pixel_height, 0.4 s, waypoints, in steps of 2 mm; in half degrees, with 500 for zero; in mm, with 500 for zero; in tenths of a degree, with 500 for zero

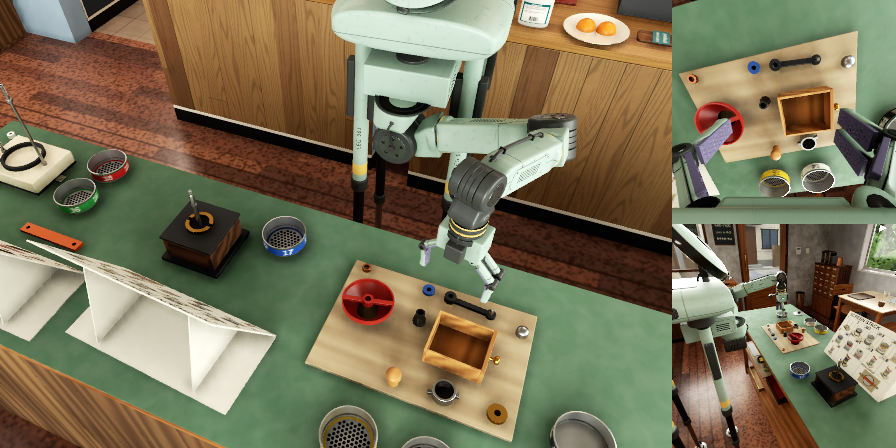R 209 834 620, 0 100 0, 82 0 -58, 120. Base. Camera 1812, -2 74 68, 100 2 0

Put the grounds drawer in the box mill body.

R470304474499591500501 B500500500
